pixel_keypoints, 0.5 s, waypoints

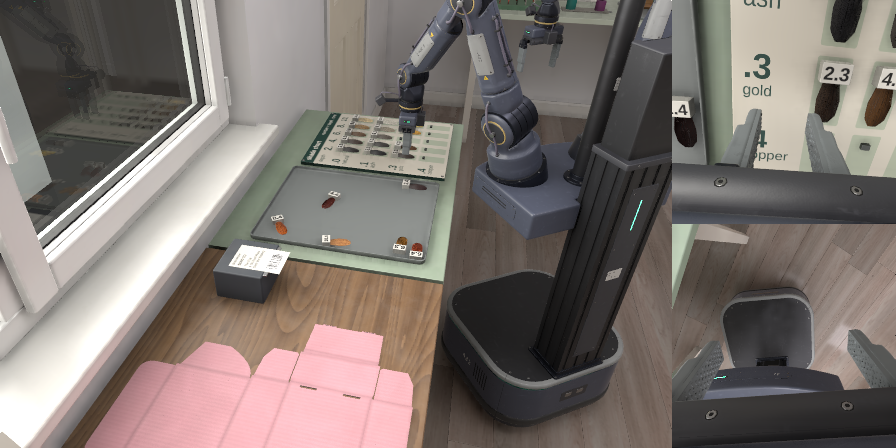R 629 -498 1703, 0 82 57, 94 -20 29, 110. L 212 -230 1620, 0 81 58, 23 -57 79, 38. Base. Camera 815, 0 -82 -58

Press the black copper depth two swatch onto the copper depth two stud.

R706204500 L572359439571409442568424440 B500500500
